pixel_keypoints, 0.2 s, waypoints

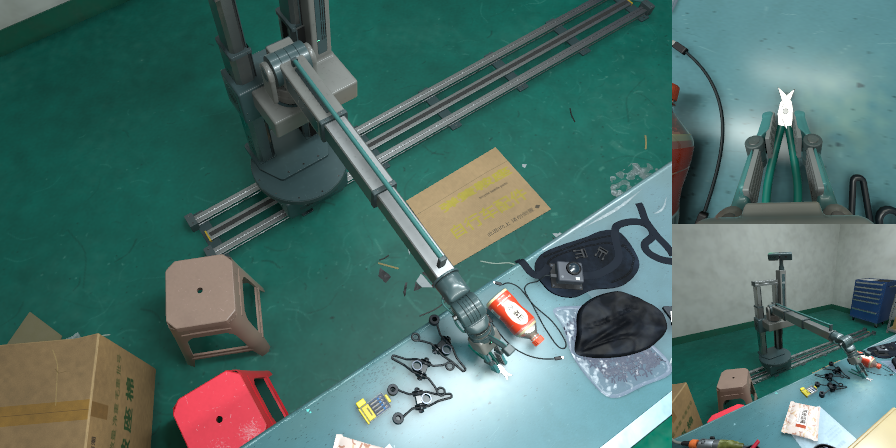R 454 391 1516, 48 74 47, -71 64 -29, 19. Base. Camera 1565, -3 -44 -90

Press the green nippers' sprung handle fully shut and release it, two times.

R649664501667700501660711503 B500500500
